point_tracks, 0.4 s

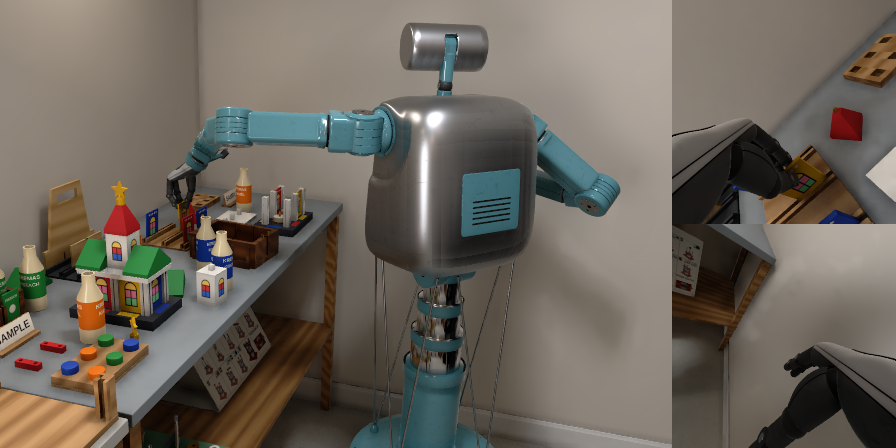R 468 19 2141, 0 97 23, -49 -20 85, 96, tips 15 -12 123, 21 106 124, 4 106 125. L -447 -57 1950, -1 95 30, 95 9 -28, 0, tips 16 -39 124, 21 -53 125, 4 -53 126. Base. Camera 664, 4 -95 -31
0: (482.4, 192.3, 2.113)
1: (493.1, 232.8, 2.092)
2: (468.7, 225.3, 2.190)
3: (0.015, -0.012, 0.123)
4: (0.021, 0.106, 0.124)
5: (0.004, 0.106, 0.125)
10: (179.6, 163.3, 1.914)
11: (185.3, 203.8, 1.947)
12: (179.2, 203.2, 1.953)
13: (0.016, -0.039, 0.124)
14: (0.021, -0.053, 0.125)
15: (0.004, -0.053, 0.126)
base: (0.000, 0.000, 0.000)

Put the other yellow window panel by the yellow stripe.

0: (482.4, 192.2, 2.113)
1: (493.1, 232.8, 2.092)
2: (468.7, 225.2, 2.190)
10: (179.4, 158.5, 1.910)
11: (185.2, 199.1, 1.943)
12: (178.9, 198.5, 1.949)
13: (0.016, -0.048, 0.121)
14: (0.021, -0.048, 0.123)
15: (0.004, -0.048, 0.123)
